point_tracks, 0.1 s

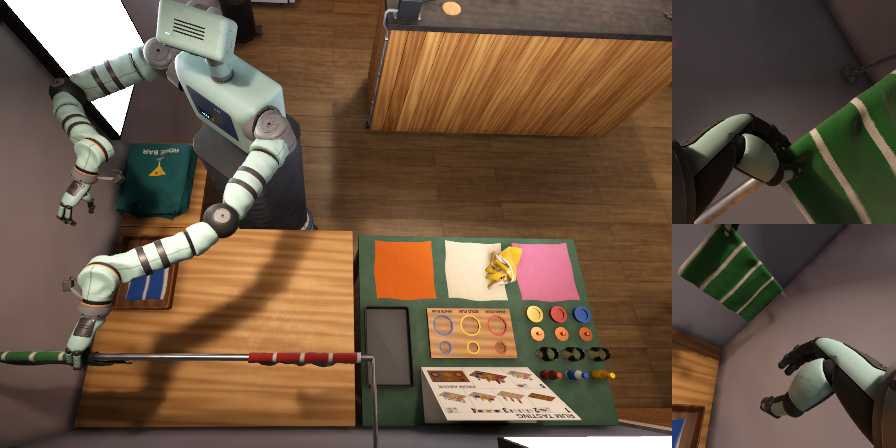R -729 -23 1042, -25 63 74, -49 58 -66, 44, tips 12 11 104, 18 68 105, 3 68 105. L -582 306 836, -29 76 59, -2 -62 79, 16, tips 13 -25 104, 18 -54 105, 3 -53 105. Base. Camera 1495, 4 -37 -93
0: (68.4, 185.4, 0.954)
1: (90.9, 208.9, 1.063)
2: (70.0, 221.3, 1.021)
3: (0.012, 0.011, 0.104)
4: (0.018, 0.068, 0.105)
5: (0.003, 0.068, 0.105)
10: (75.2, 325.3, 0.766)
11: (86.3, 349.2, 0.850)
12: (78.1, 363.3, 0.822)
13: (0.013, -0.025, 0.104)
14: (0.018, -0.054, 0.105)
15: (0.003, -0.053, 0.105)
base: (0.000, 0.000, 0.000)

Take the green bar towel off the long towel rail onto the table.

0: (68.4, 185.4, 0.954)
1: (90.9, 208.9, 1.063)
2: (69.9, 221.4, 1.021)
10: (75.2, 325.4, 0.766)
11: (84.6, 352.3, 0.844)
12: (80.0, 360.2, 0.828)
13: (0.014, -0.038, 0.100)
14: (0.018, -0.046, 0.102)
15: (0.003, -0.048, 0.103)
